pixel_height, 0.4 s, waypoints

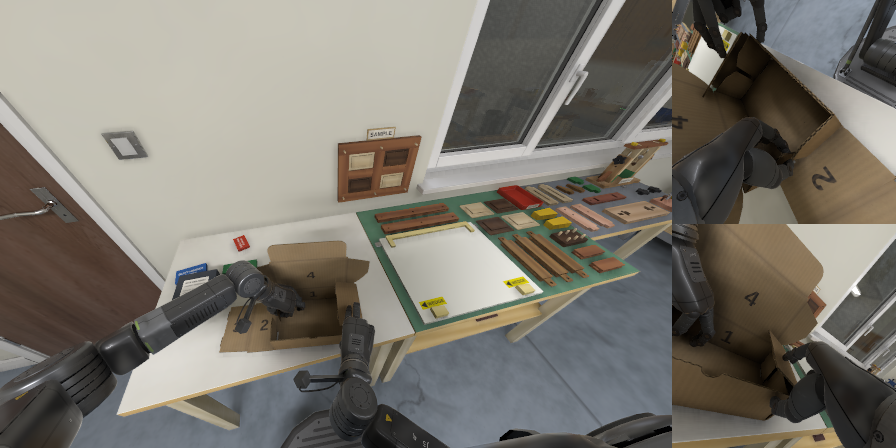R 38 627 263, 3 87 48, 16 -48 86, 66, tips 15 23 124, 23 101 126, 6 107 125, -10 40 66, -22 39 60. L -178 678 336, -30 94 16, -95 -29 -6, 25, tips 17 -42 122, 21 -56 121, -2 -109 122, -13 -107 122, -27 -103 103. Base. Camera 708, 0 67 74, 100 0 0

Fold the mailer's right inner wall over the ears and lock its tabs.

R348327076503468500496t498502499i501497501m500500500r500500500l500500500 L278314020498501504485t495480490i499512494m501493500r501500500l500499500 B500500500
